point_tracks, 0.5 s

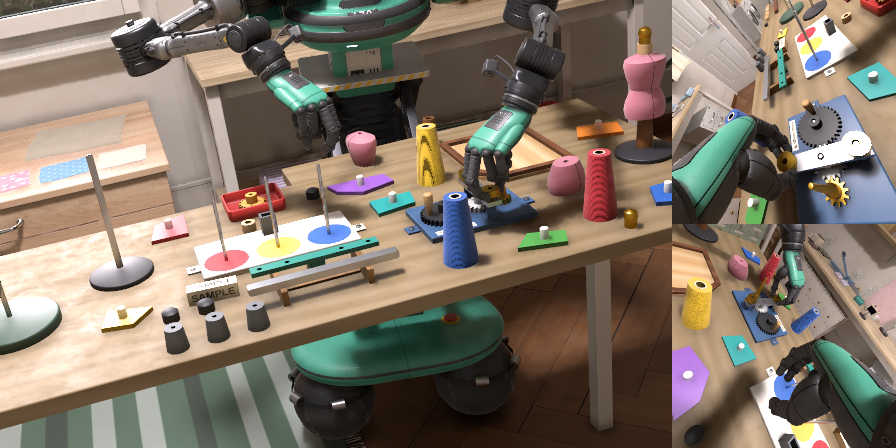R -33 -140 1570, 14 90 42, 77 17 -61, 30, tips 15 24 125, 24 69 125, 6 69 126, -10 40 66, -22 39 60. L 255 -58 1479, 13 89 43, 84 -33 43, 21, tips 15 -30 124, 23 -66 125, 5 -65 125, -10 -42 56, -22 -42 51. Camera 671, -14 -90 -42
0: (305.9, 76.8, 1.520)
1: (305.6, 141.3, 1.586)
2: (327.3, 144.6, 1.555)
3: (0.015, 0.024, 0.125)
4: (0.024, 0.069, 0.125)
5: (0.006, 0.069, 0.126)
6: (-0.010, 0.040, 0.066)
7: (-0.022, 0.039, 0.060)
10: (485.3, 118.8, 1.428)
11: (499.3, 183.7, 1.488)
12: (480.3, 191.5, 1.470)
13: (0.015, -0.030, 0.124)
14: (0.023, -0.066, 0.125)
15: (0.005, -0.065, 0.125)
16: (-0.010, -0.042, 0.056)
17: (-0.022, -0.042, 0.051)

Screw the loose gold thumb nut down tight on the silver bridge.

0: (305.6, 76.9, 1.520)
1: (305.4, 141.3, 1.586)
2: (327.1, 144.6, 1.555)
3: (0.015, 0.024, 0.124)
7: (-0.021, 0.039, 0.060)
10: (484.6, 117.9, 1.427)
11: (495.9, 185.0, 1.481)
12: (482.3, 189.0, 1.474)
13: (0.017, -0.058, 0.113)
14: (0.021, -0.051, 0.120)
15: (0.005, -0.051, 0.119)
16: (-0.011, -0.043, 0.056)
17: (-0.021, -0.041, 0.052)
